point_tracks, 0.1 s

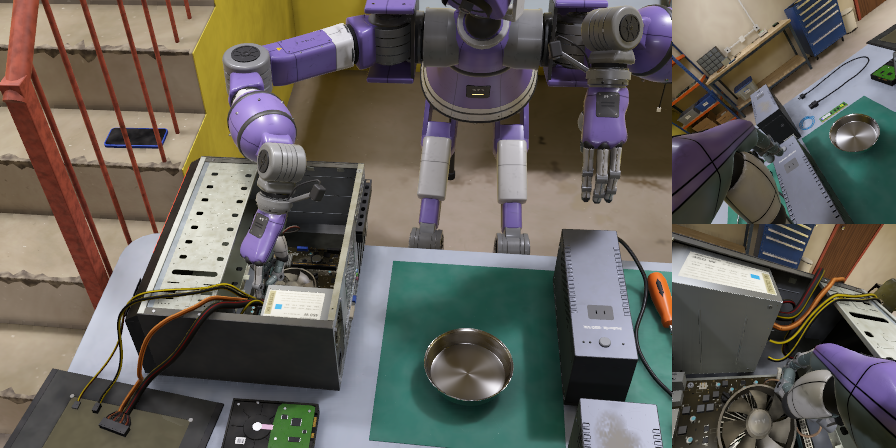R -104 100 1508, 26 71 66, -67 62 -41, 0, tips 32 78 94, 28 110 122, 6 40 64, -10 37 59. L 405 -86 1317, 7 71 70, 15 -70 70, 96, tips 15 12 123, 21 -106 124, 4 -106 125, -13 -107 122. Camera 1194, -7 -71 -70
0: (257.7, 231.8, 1.429)
1: (282.4, 273.9, 1.512)
2: (274.9, 281.0, 1.503)
3: (0.032, 0.078, 0.094)
4: (0.028, 0.110, 0.122)
5: (0.006, 0.040, 0.064)
6: (-0.010, 0.037, 0.059)
10: (598.4, 109.0, 1.233)
11: (584.4, 146.5, 1.357)
12: (589.3, 193.7, 1.276)
13: (0.015, 0.012, 0.123)
14: (0.021, -0.106, 0.124)
15: (0.004, -0.106, 0.125)
16: (-0.013, -0.107, 0.122)

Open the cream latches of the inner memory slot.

0: (265.7, 212.4, 1.435)
1: (290.6, 252.0, 1.522)
2: (282.9, 259.0, 1.516)
3: (0.033, 0.078, 0.095)
4: (0.029, 0.109, 0.121)
5: (0.006, 0.040, 0.065)
10: (598.3, 108.9, 1.233)
11: (584.3, 146.3, 1.357)
12: (589.3, 193.5, 1.276)
